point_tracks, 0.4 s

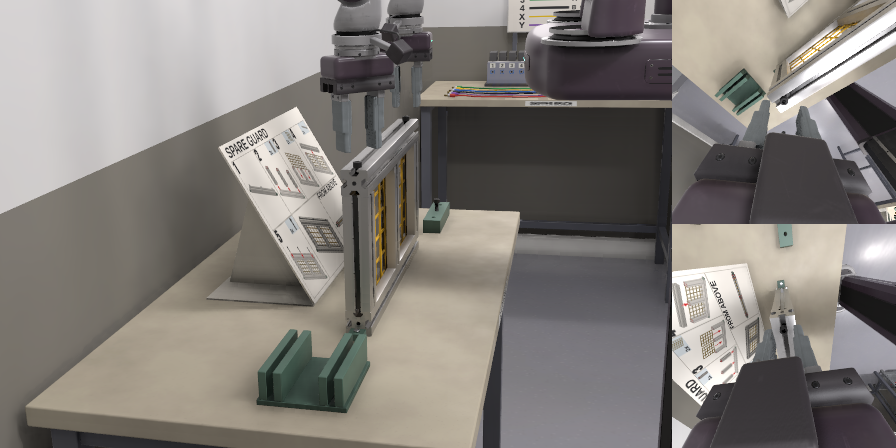R 131 -231 1651, 4 96 28, 98 2 -21, 28. L 33 -119 1273, 3 96 28, 87 -16 46, 40. Base. Camera 537, -3 -96 -28
0: (404.0, 33.5, 1.617)
1: (392.7, 99.2, 1.656)
2: (418.1, 98.9, 1.646)
10: (355.9, 55.7, 1.239)
11: (375.6, 137.8, 1.287)
12: (339.7, 142.7, 1.259)
base: (0.000, 0.000, 0.000)

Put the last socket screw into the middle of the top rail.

0: (413.8, 36.2, 1.670)
1: (402.6, 100.5, 1.699)
2: (426.6, 98.9, 1.708)
10: (385.9, 46.6, 1.189)
11: (405.4, 132.2, 1.237)
12: (368.7, 137.3, 1.210)
